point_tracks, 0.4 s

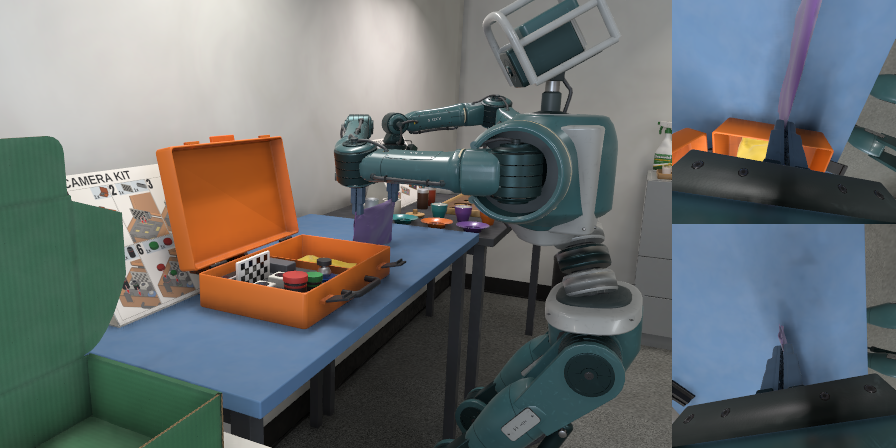R 163 -77 1684, -1 98 22, 86 12 -50, 2. L 56 -36 1493, -1 98 21, 86 11 -49, 3. Base. Camera 417, 1 -98 -21
0: (392.9, 154.4, 1.658)
1: (388.2, 195.9, 1.690)
2: (395.3, 196.7, 1.679)
10: (357.5, 161.7, 1.467)
11: (360.8, 209.3, 1.488)
12: (353.0, 208.4, 1.499)
base: (0.000, 0.000, 0.000)

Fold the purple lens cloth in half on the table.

0: (403.4, 163.1, 1.647)
1: (398.0, 204.7, 1.679)
2: (405.6, 205.6, 1.667)
10: (369.0, 171.6, 1.457)
11: (372.5, 219.4, 1.477)
12: (364.1, 218.4, 1.488)
